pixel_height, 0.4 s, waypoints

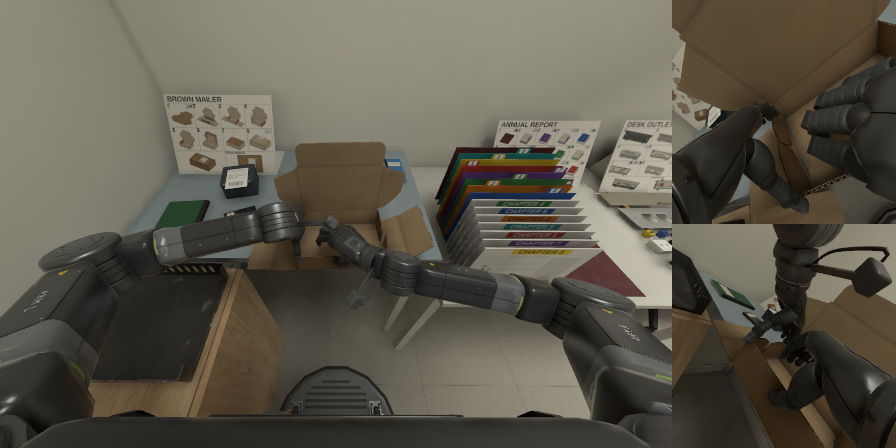R -20 507 344, -37 85 37, -60 -53 60, 54, tips 15 11 124, 21 80 126, 4 80 125, -13 81 121, -28 83 109. L -102 515 394, -1 100 2, 5 2 -100, 96, tips 15 27 114, 21 -120 115, 4 -122 116, -13 -122 112, -28 -118 92. Base. Head 0 49. Camera 587, 0 75 66, 100 0 0

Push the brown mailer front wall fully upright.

R328250080500500500498t500502500i500500500m500500500r500500500l500500500 L301242054510500500499t500500501i500500500m500508503r500500500l500500500 B500500500
